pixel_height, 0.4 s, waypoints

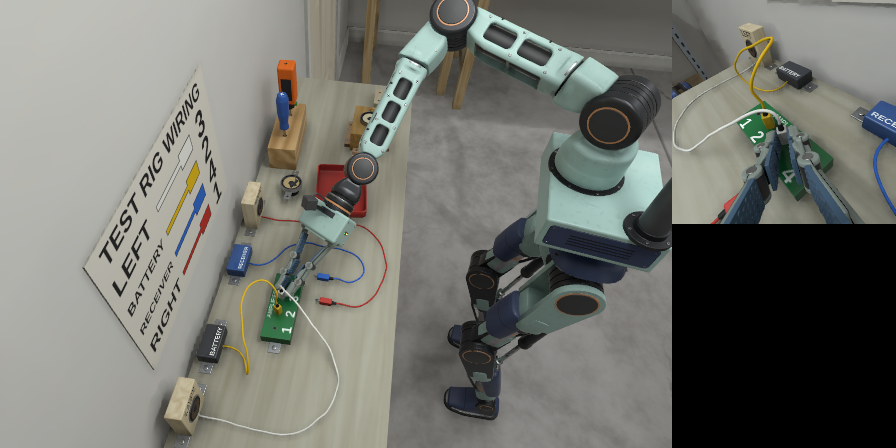R -82 855 532, -52 55 -65, -78 -1 62, 12. Camera 902, 2 78 63, 100 -2 0

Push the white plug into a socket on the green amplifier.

R288285041501500498488
